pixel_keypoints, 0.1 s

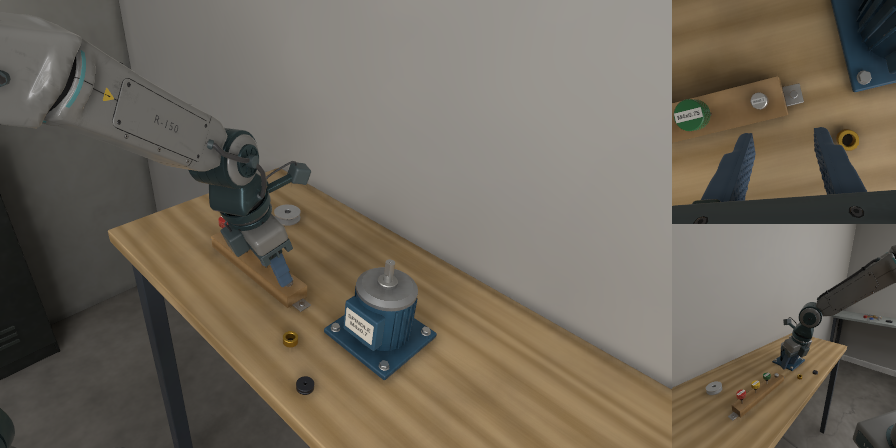R -95 67 756, 19 67 72, 58 51 -63, 47. Base. Camera 1437, 5 -83 -55

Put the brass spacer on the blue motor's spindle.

R420543459439591468464629468 B500500500
